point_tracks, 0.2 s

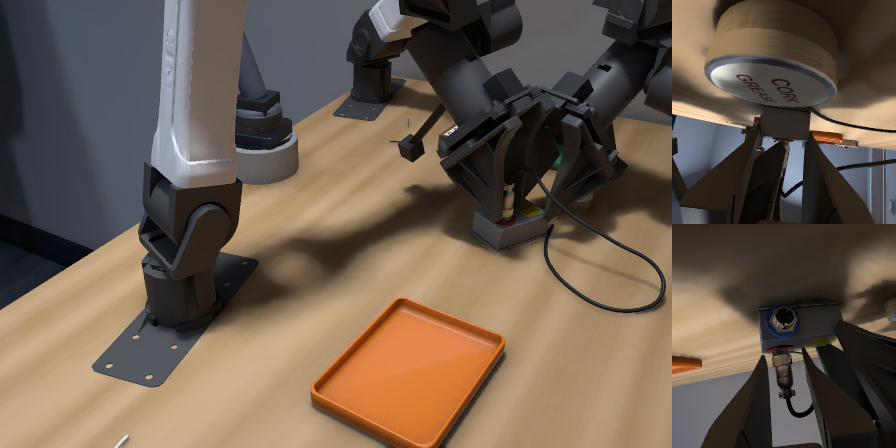R 179 -21 733, 53 84 -9, 70 -38 60, 35. L 225 -24 764, -68 73 -4, 50 42 -76, 44. Camera 409, 0 -85 -52
0: (441.0, 111.0, 0.743)
1: (487.1, 213.1, 0.717)
2: (515.4, 194.6, 0.750)
10: (607.1, 124.1, 0.768)
11: (557.1, 213.7, 0.739)
12: (515.8, 190.8, 0.788)

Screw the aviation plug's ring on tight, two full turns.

0: (424.4, 118.6, 0.721)
1: (493.1, 213.6, 0.712)
2: (504.6, 189.7, 0.754)
10: (607.1, 124.2, 0.768)
11: (553.5, 211.8, 0.743)
12: (518.7, 192.5, 0.784)
